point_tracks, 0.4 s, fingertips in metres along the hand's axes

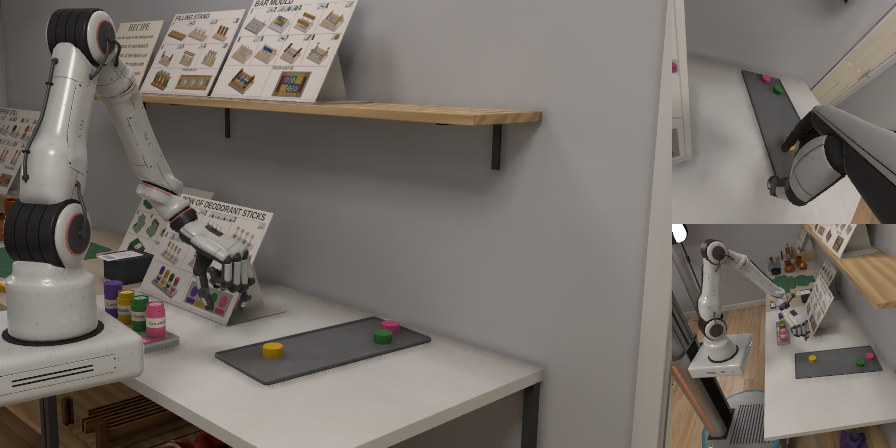R -248 173 1839, 1 98 18, 99 2 -14, 31, tips 21 30 177, 21 103 178, 9 62 105, -14 57 94, -31 55 85. Base. Camera 626, 1 -98 -19
0: (222.5, 248.1, 1.818)
1: (213.1, 300.2, 1.843)
2: (235.4, 300.9, 1.836)
3 thumb: (0.021, 0.030, 0.177)
4 index: (0.021, 0.103, 0.178)
5 middle: (0.009, 0.062, 0.105)
6 ring: (-0.014, 0.057, 0.094)
7 little: (-0.031, 0.055, 0.085)
base: (0.000, 0.000, 0.000)

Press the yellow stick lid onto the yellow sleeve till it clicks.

0: (257.4, 261.1, 1.777)
1: (248.3, 314.2, 1.804)
2: (271.0, 314.9, 1.794)
3 thumb: (0.021, 0.029, 0.177)
7 little: (-0.030, 0.056, 0.084)
